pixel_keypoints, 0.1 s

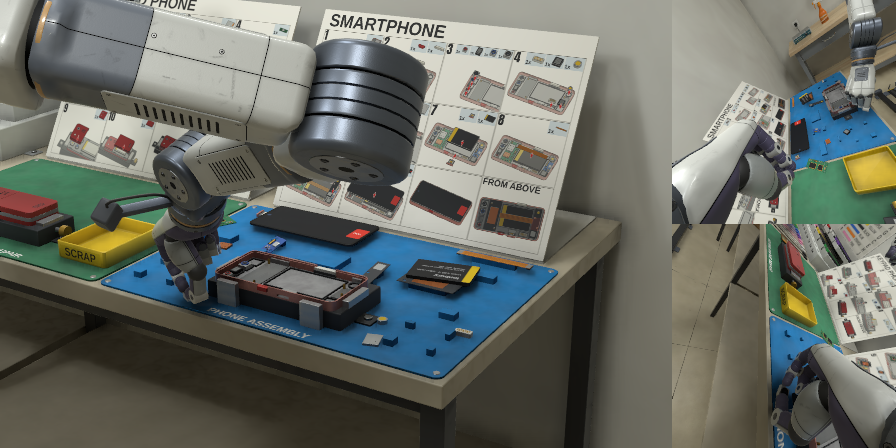R -170 86 1316, 16 89 42, -45 -31 83, 4, tips 18 33 107, 18 59 108, 6 44 66, -10 41 59, -21 40 53. L -297 -222 1515, 19 95 25, -93 9 35, 0, tips 14 -39 123, 22 -48 125, 4 -49 124, -12 -51 122, -28 -53 110. Base. Camera 561, -1 -93 -36

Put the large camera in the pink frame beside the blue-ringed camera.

R337438499362581499358572497t500503498i501496498m500500499r500500500l500501499 L260131500t500497499i501498500m500500500r500500500l500500500 B500500500
